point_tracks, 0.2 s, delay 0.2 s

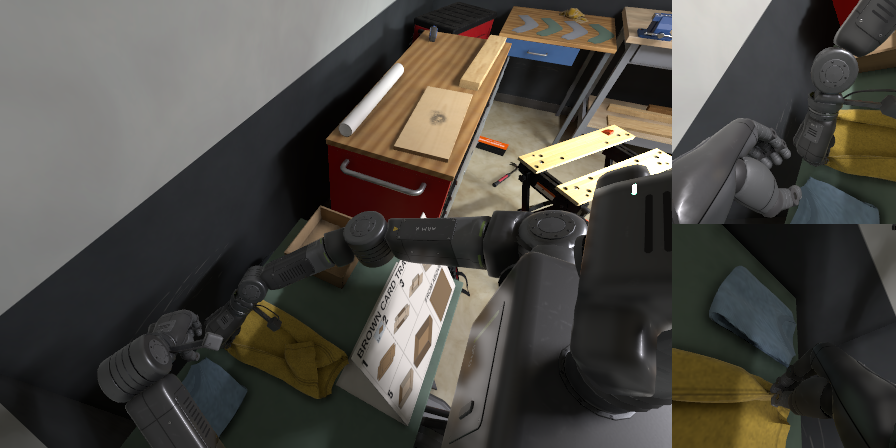R -294 318 873, -18 57 80, -70 49 -51, 0, tips 17 42 126, 23 52 126, 8 49 127, -13 47 122, -28 49 110. L -299 254 681, 2 65 76, 28 73 -63, 35, tips 15 -22 125, 21 -72 125, 4 -72 125, -12 -73 122, -28 -75 109. Base. Camera 1689, -2 -65 -76
0: (222.6, 326.1, 0.777)
1: (230.0, 337.5, 0.878)
2: (223.6, 342.5, 0.867)
3: (0.017, 0.042, 0.126)
4: (0.023, 0.052, 0.126)
5: (0.008, 0.049, 0.127)
6: (-0.013, 0.047, 0.122)
7: (-0.028, 0.049, 0.110)
10: (170.7, 318.8, 0.590)
11: (194.1, 355.4, 0.664)
12: (194.0, 330.4, 0.699)
13: (0.015, -0.022, 0.125)
14: (0.021, -0.072, 0.125)
15: (0.004, -0.072, 0.125)
16: (-0.012, -0.073, 0.122)
17: (-0.028, -0.075, 0.109)
base: (0.000, 0.000, 0.000)

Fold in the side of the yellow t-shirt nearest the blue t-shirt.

0: (223.1, 322.9, 0.770)
1: (230.5, 334.8, 0.871)
2: (224.0, 339.8, 0.861)
3: (0.018, 0.075, 0.111)
4: (0.019, 0.032, 0.117)
5: (0.005, 0.038, 0.121)
10: (170.7, 318.8, 0.590)
11: (194.0, 355.4, 0.664)
12: (193.9, 330.4, 0.699)
17: (-0.028, -0.074, 0.109)
